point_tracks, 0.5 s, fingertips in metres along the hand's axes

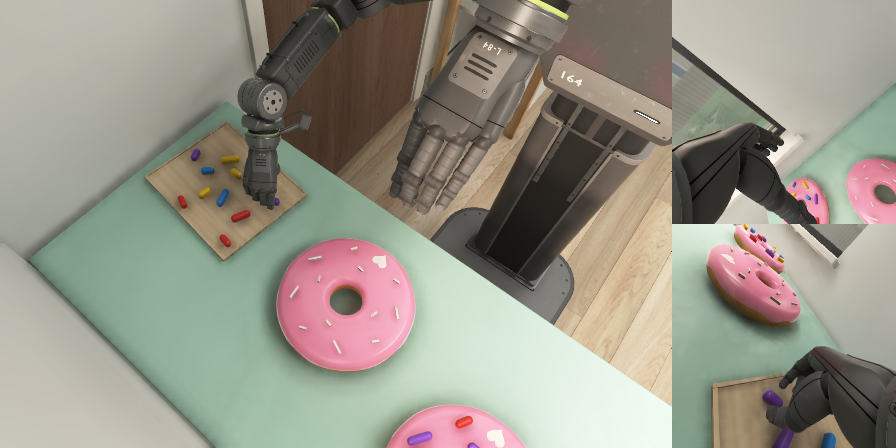R -128 -54 1009, -1 49 87, -7 87 -49, 15, tips 12 20 104, 13 58 106, 5 37 62, -8 34 55, -18 33 50. L 88 -61 447, 0 49 87, 63 -67 38, 81, tips 13 10 103, 18 -89 104, 3 -90 105, -11 -90 102, -24 -88 86. Base. Camera 1683, 1 -49 -87
0: (264.2, 160.4, 0.905)
1: (272.4, 189.1, 1.018)
2: (270.1, 203.6, 1.001)
3 thumb: (0.012, 0.020, 0.104)
4 index: (0.013, 0.058, 0.106)
5 middle: (0.005, 0.037, 0.062)
6 ring: (-0.008, 0.034, 0.055)
7 little: (-0.018, 0.033, 0.050)
10: (464.3, 46.7, 0.342)
11: (463.9, 120.5, 0.466)
12: (400.5, 190.8, 0.428)
13 thumb: (0.013, 0.010, 0.103)
14 index: (0.018, -0.089, 0.104)
15 middle: (0.003, -0.090, 0.105)
16 ring: (-0.011, -0.090, 0.102)
17 little: (-0.024, -0.088, 0.086)
base: (0.000, 0.000, 0.000)

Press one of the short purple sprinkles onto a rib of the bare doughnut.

0: (264.6, 163.9, 0.914)
1: (272.6, 191.9, 1.027)
2: (270.3, 206.4, 1.010)
4 index: (0.012, 0.059, 0.105)
5 middle: (0.005, 0.037, 0.061)
6 ring: (-0.008, 0.034, 0.056)
10: (464.0, 46.6, 0.342)
11: (463.7, 120.3, 0.466)
12: (400.3, 190.7, 0.428)
